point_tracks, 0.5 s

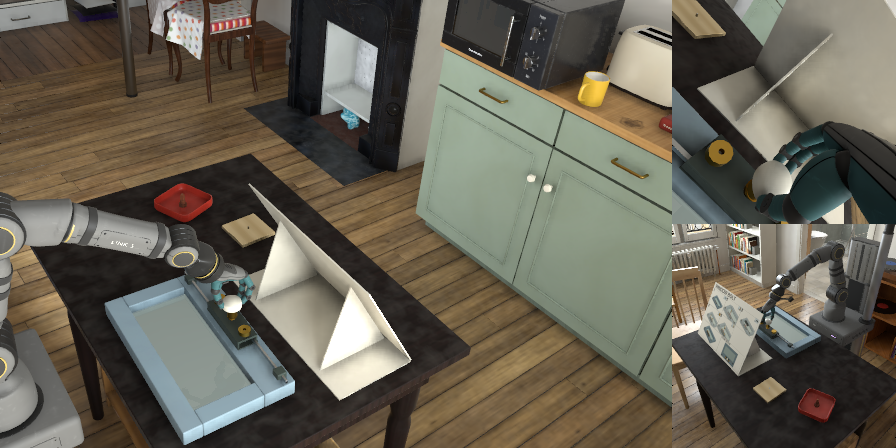R -217 159 1454, -6 82 56, 82 -28 50, 31, tips 14 18 104, 20 61 105, 5 62 105. Base. Camera 1851, 8 -80 -59
0: (228.9, 253.4, 1.387)
1: (219.1, 303.9, 1.442)
2: (241.3, 295.6, 1.467)
3: (0.014, 0.018, 0.104)
4: (0.020, 0.061, 0.105)
5: (0.005, 0.062, 0.105)
base: (0.000, 0.000, 0.000)

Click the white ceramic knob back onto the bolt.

0: (228.9, 260.0, 1.396)
1: (222.3, 308.7, 1.454)
2: (238.1, 302.7, 1.473)
3: (0.017, 0.049, 0.092)
4: (0.018, 0.044, 0.100)
5: (0.005, 0.047, 0.100)
